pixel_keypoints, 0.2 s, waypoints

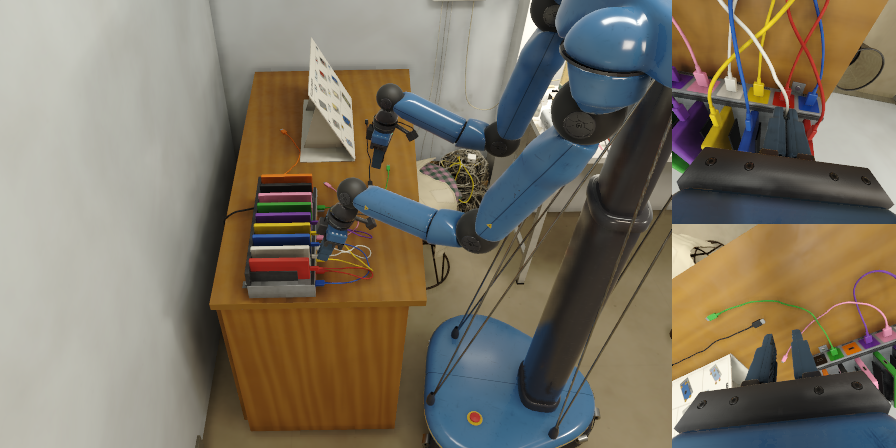R 127 -190 1684, -10 70 70, -29 66 -70, 23. L -34 80 1487, -33 70 64, 2 68 -73, 6. Base. Camera 1915, -1 -73 -68

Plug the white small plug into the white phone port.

R547356500542399500539411500 L500498500485547502485540498 B500500500
